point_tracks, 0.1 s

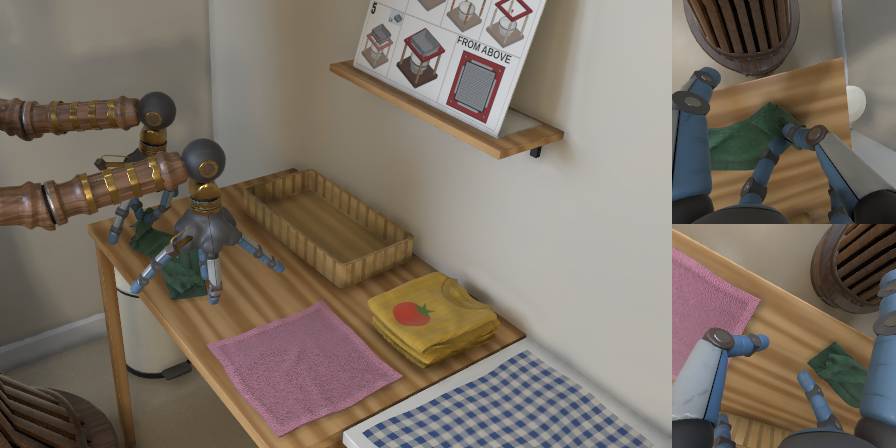R -258 123 1529, -4 85 52, -31 -50 81, 65, tips 0 -42 179, 146 0 158, 0 43 178, -146 0 157. L -453 -21 1769, -24 79 57, -89 -41 20, 1, tips 0 11 181, 119 0 175, -1 -10 179, -124 0 173. Base. Camera 998, 5 -85 -52
0: (206.4, 233.6, 1.467)
1: (212.7, 295.4, 1.494)
2: (205.4, 271.7, 1.563)
3: (0.000, -0.042, 0.179)
4: (0.146, 0.000, 0.158)
5: (0.000, 0.043, 0.178)
6: (-0.146, 0.000, 0.157)
10: (148.7, 172.0, 1.701)
11: (140.2, 212.2, 1.771)
12: (147.5, 215.8, 1.767)
13: (0.000, 0.011, 0.181)
14: (0.119, 0.000, 0.175)
15: (-0.001, -0.010, 0.179)
16: (-0.124, 0.000, 0.173)
base: (0.000, 0.000, 0.000)

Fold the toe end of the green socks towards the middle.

0: (206.3, 233.8, 1.466)
1: (212.6, 295.7, 1.494)
2: (205.3, 271.8, 1.563)
3: (0.000, -0.043, 0.179)
4: (0.146, 0.000, 0.157)
6: (-0.145, 0.000, 0.158)
10: (164.7, 181.9, 1.695)
11: (150.4, 218.5, 1.766)
12: (157.3, 222.8, 1.764)
13: (0.000, -0.025, 0.154)
14: (0.116, 0.000, 0.177)
15: (0.000, 0.034, 0.140)
16: (-0.120, 0.000, 0.175)
